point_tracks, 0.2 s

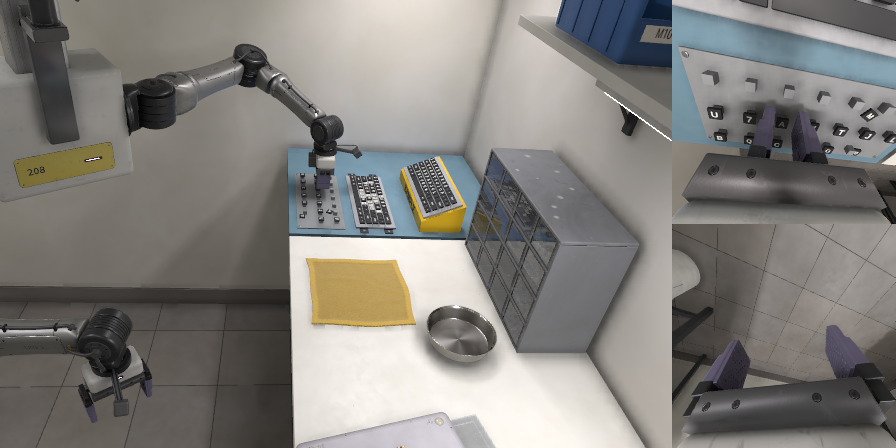R -422 340 1038, -9 83 56, -79 28 -55, 94. L -40 -128 1628, -8 83 56, 9 56 -82, 24. Camera 1591, 9 -83 -55
0: (109.3, 355.3, 0.972)
1: (146.8, 384.6, 1.070)
2: (87.6, 411.6, 1.007)
10: (324.7, 145.5, 1.561)
11: (322.4, 184.8, 1.610)
12: (321.3, 177.6, 1.646)

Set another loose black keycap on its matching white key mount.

0: (109.4, 355.4, 0.971)
1: (147.0, 384.9, 1.069)
2: (87.7, 411.8, 1.007)
10: (320.3, 147.8, 1.564)
11: (317.9, 187.0, 1.612)
12: (316.9, 179.8, 1.649)
